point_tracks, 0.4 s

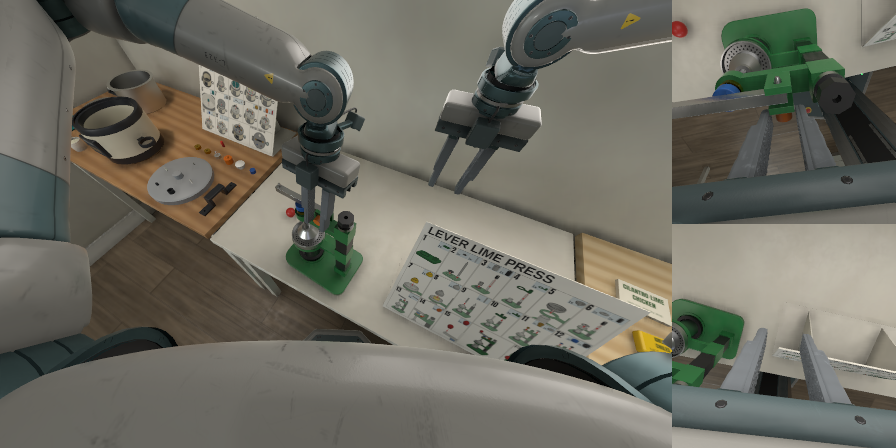R 230 -86 467, 0 53 85, 92 34 -21, 42. L -42 -7 486, -10 65 75, 83 47 -29, 29. Base. Camera 701, 0 -53 -85
0: (476.2, 131.2, 0.366)
1: (430.5, 177.3, 0.474)
2: (460.9, 186.3, 0.461)
10: (318.1, 174.7, 0.395)
11: (325.2, 225.1, 0.478)
12: (306.7, 214.6, 0.493)
base: (0.000, 0.000, 0.000)

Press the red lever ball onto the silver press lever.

0: (476.0, 131.1, 0.366)
1: (430.4, 177.2, 0.474)
2: (460.8, 186.2, 0.461)
10: (318.3, 170.7, 0.388)
11: (325.5, 222.5, 0.471)
12: (306.7, 211.9, 0.486)
